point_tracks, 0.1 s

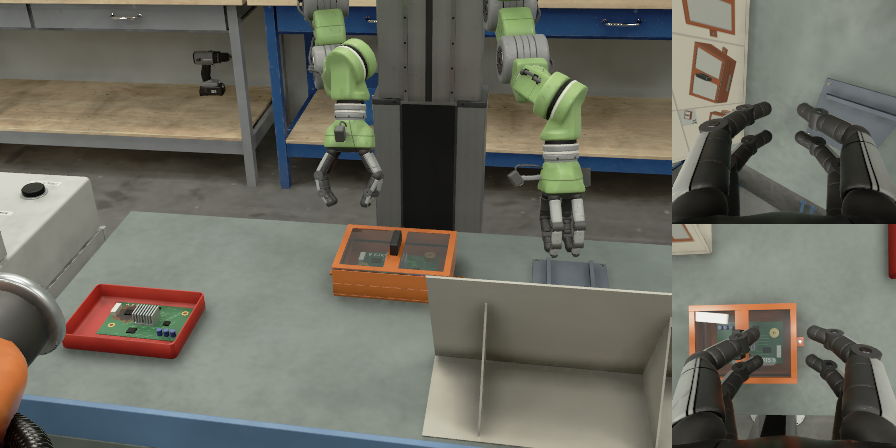R 24 -47 1569, -1 99 10, -98 -3 21, 50, tips 18 -33 146, 18 33 146, -18 33 146, -18 -33 146. L 392 39 1441, 5 99 14, 3 -14 99, 27, tips 18 21 146, 18 -21 147, -18 -21 147, -18 21 146. Base. Camera 917, -5 -86 -50
0: (348.8, 134.3, 1.557)
1: (366.1, 198.8, 1.562)
2: (329.8, 197.7, 1.576)
3: (0.018, -0.033, 0.146)
4: (0.018, 0.033, 0.146)
5: (-0.018, 0.033, 0.146)
6: (-0.018, -0.033, 0.146)
10: (560.1, 176.4, 1.424)
11: (557.7, 243.1, 1.464)
12: (564.1, 247.7, 1.418)
13: (0.018, 0.021, 0.146)
14: (0.018, -0.021, 0.147)
15: (-0.018, -0.021, 0.147)
16: (-0.018, 0.021, 0.146)
base: (0.000, 0.000, 0.000)

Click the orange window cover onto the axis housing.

0: (323.6, 129.2, 1.564)
1: (341.1, 193.4, 1.567)
2: (305.1, 192.5, 1.582)
10: (560.1, 176.5, 1.423)
11: (557.8, 243.2, 1.464)
12: (564.2, 247.8, 1.417)
15: (-0.018, -0.022, 0.147)
16: (-0.018, 0.022, 0.146)
